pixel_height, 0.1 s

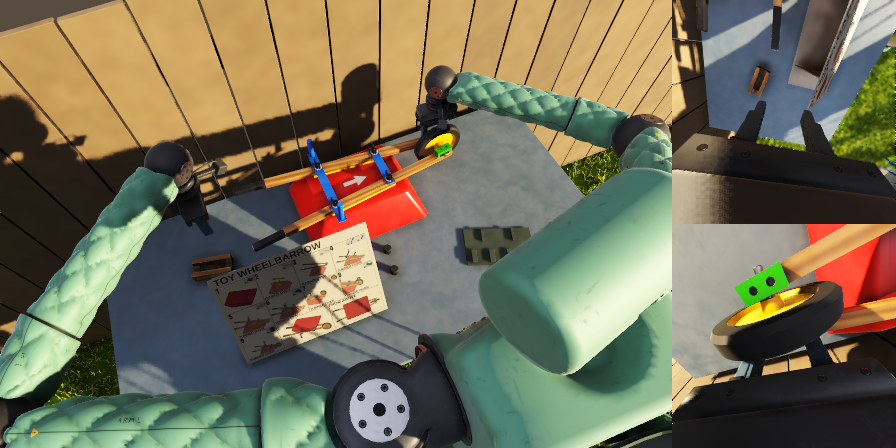R 215 1145 971, 0 100 0, -96 0 -27, 49. L -369 901 541, 0 100 0, 37 0 -93, 50. Base. Camera 1303, -7 87 50, 100 8 0

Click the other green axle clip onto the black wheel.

R432135146500500500490 L203220402 B500500500
